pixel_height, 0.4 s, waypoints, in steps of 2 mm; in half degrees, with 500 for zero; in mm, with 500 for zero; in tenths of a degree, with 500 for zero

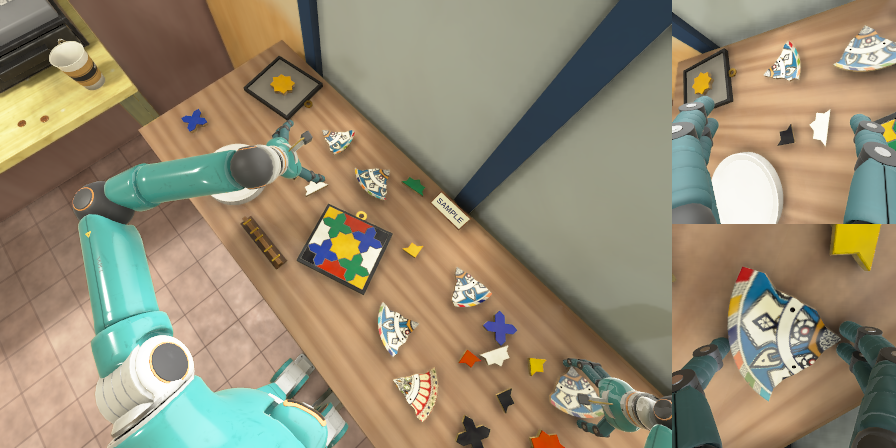R 531 800 -134, 0 100 0, 8 0 100, 106, tips 0 -62 146, 12 61 146, -12 61 146. L -95 643 406, 26 76 60, 54 40 -74, 126, tips 0 75 145, 12 -74 147, -12 -74 147. Base. Camera 1636, -2 94 33, 100 3 0

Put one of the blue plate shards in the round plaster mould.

R577393417500500500474t500513500i500487500m500487500 L302152496 B500500500
